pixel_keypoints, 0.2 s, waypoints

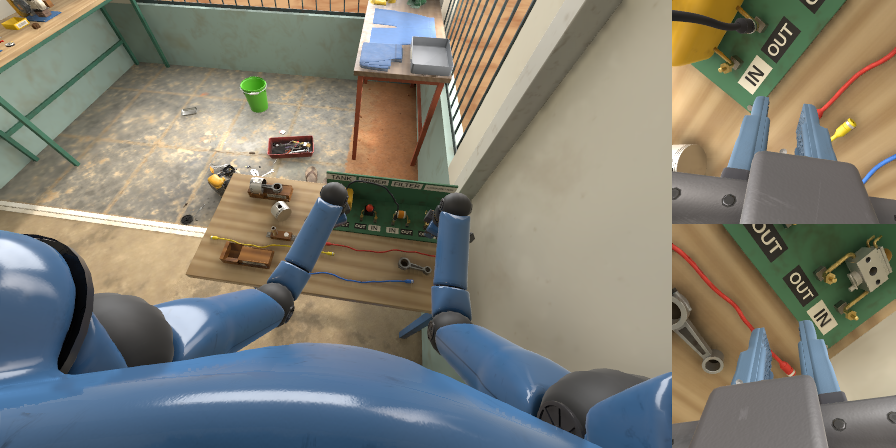R 332 24 886, 7 31 95, 55 -80 23, 26. L -1 -13 910, 2 29 96, 32 91 -28, 26. Base. Camera 888, 0 -52 -85

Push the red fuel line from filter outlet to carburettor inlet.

R606490494595519489601503491 L502475492500504489497486491 B500500500
